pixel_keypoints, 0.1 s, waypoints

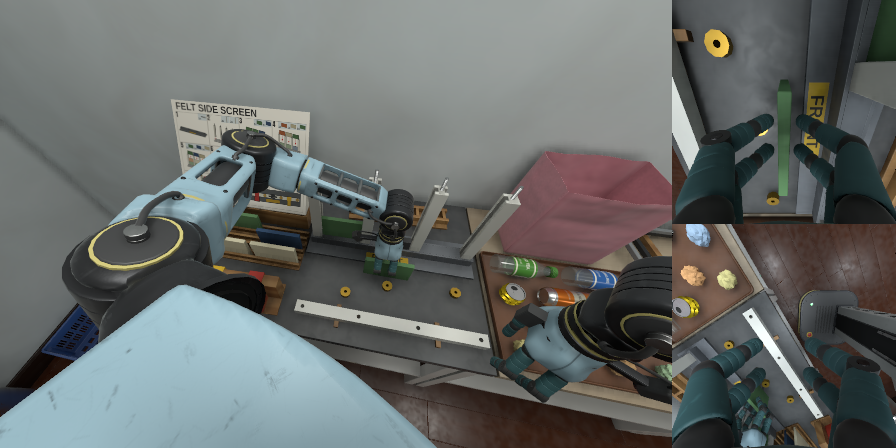R 286 206 376, 1 61 79, -65 61 -46, 42, tips 18 -29 131, 19 29 131, -19 29 131, -19 -29 131. L 134 108 662, 4 61 79, 19 -78 60, 22, tips 18 20 130, 19 -18 131, -19 -19 130, -19 19 131. Base. Head 41 52. Camera 662, 0 -61 -79

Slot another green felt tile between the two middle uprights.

R737665499683668499672719499t500500500i500500500m500500500r500499500 L554521500547549497546564505t500500501i500501500m500502500r500498500 B499500500 E499500
